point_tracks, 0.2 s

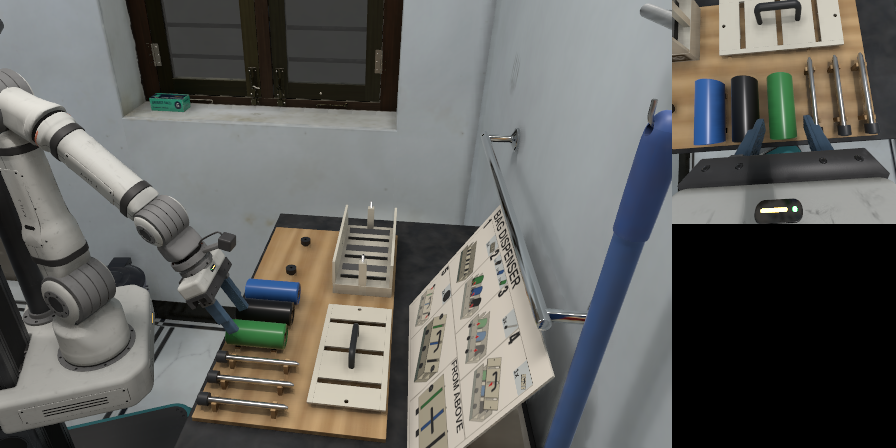R -186 170 960, 48 78 39, -13 50 -85, 55. Base. Camera 1551, 0 -86 -51
0: (196.9, 265.7, 0.913)
1: (240.6, 301.5, 0.992)
2: (228.8, 327.8, 0.928)
base: (0.000, 0.000, 0.000)

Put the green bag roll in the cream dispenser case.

0: (201.7, 274.3, 0.925)
1: (244.5, 308.9, 1.004)
2: (233.1, 335.4, 0.940)
